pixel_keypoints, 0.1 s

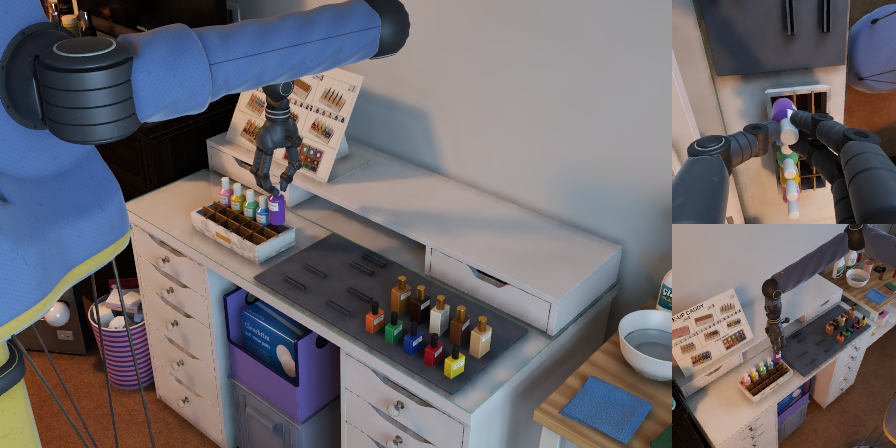R -146 -97 2025, -4 88 48, -79 27 -55, 8, tips 0 -15 176, 15 16 178, -15 16 177. Base. Camera 1136, -1 -86 -51

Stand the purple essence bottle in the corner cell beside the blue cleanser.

R440375501444440500436443503t500510496i500493498m500492497 B500500500
